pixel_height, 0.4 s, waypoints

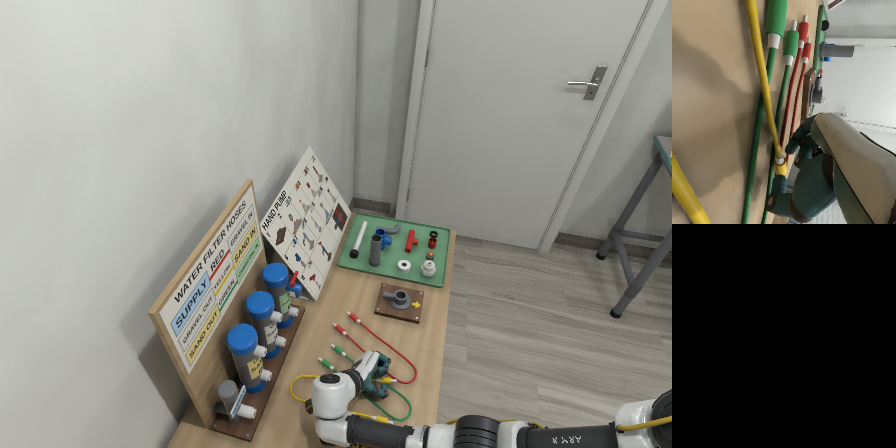R 122 987 515, 77 64 0, 0 0 100, 16, tips 18 25 107, 17 69 108, 6 43 74, -10 40 66, -22 39 59. Base. Camera 1001, 0 67 74, 100 1 0

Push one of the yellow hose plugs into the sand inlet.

R386380009500501500501t500500500i500500500m500500501r500500500l500500500 B500500500
